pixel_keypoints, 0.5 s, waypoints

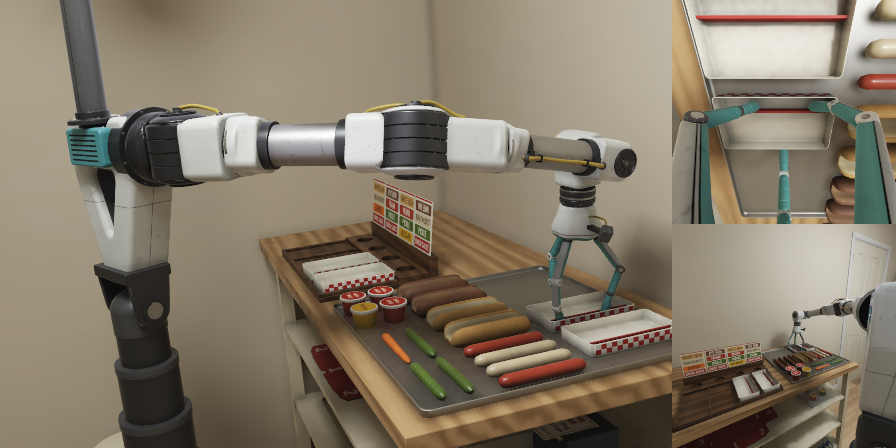R 438 156 1256, 8 95 30, -97 0 26, 88, tips 0 -50 199, 43 25 199, -45 26 200. Base. Camera 504, -10 -97 -23

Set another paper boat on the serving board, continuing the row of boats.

R737521497760614499711612495t500507499i491495499m510495499 B500500500
